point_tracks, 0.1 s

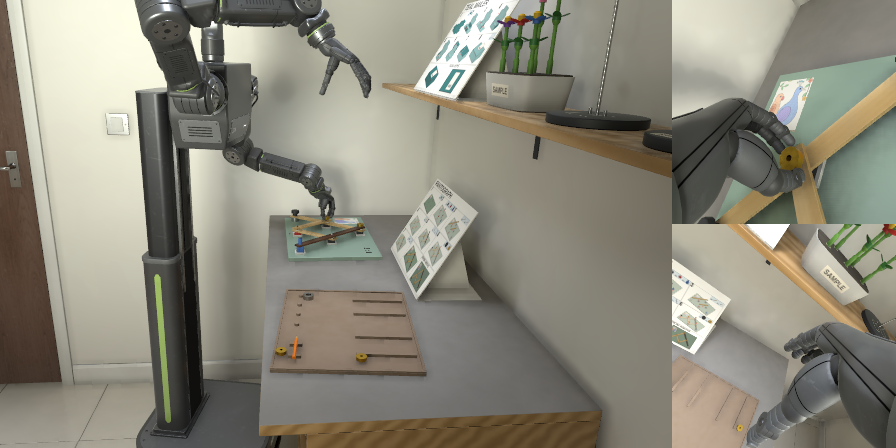R 19 -300 1200, -3 95 30, 99 6 -8, 81, tips 13 -10 103, 18 89 104, 3 90 105, -11 90 102, -24 88 86. L -36 -31 2070, -3 95 30, -54 24 -81, 24, tips 13 -20 104, 20 -57 105, 5 -57 105, -8 -34 56, -18 -33 50. Base. Camera 657, 3 -95 -30
0: (345.3, 34.7, 1.164)
1: (321.3, 89.9, 1.205)
2: (365.5, 91.6, 1.196)
3: (0.013, -0.010, 0.103)
4: (0.018, 0.089, 0.104)
5: (0.003, 0.090, 0.105)
6: (-0.011, 0.090, 0.102)
7: (-0.024, 0.088, 0.086)
10: (326.6, 185.2, 2.035)
11: (322.6, 216.4, 2.052)
12: (328.9, 213.9, 2.088)
13: (0.013, -0.020, 0.104)
14: (0.020, -0.057, 0.105)
15: (0.005, -0.057, 0.105)
16: (-0.008, -0.034, 0.056)
17: (-0.018, -0.033, 0.050)
base: (0.000, 0.000, 0.000)

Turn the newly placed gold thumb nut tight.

0: (345.3, 34.6, 1.164)
1: (321.2, 89.9, 1.205)
2: (365.4, 91.6, 1.196)
10: (326.5, 185.2, 2.035)
11: (323.1, 216.2, 2.055)
12: (328.4, 214.1, 2.085)
13: (0.013, -0.023, 0.104)
14: (0.020, -0.052, 0.105)
15: (0.005, -0.052, 0.105)
16: (-0.008, -0.034, 0.055)
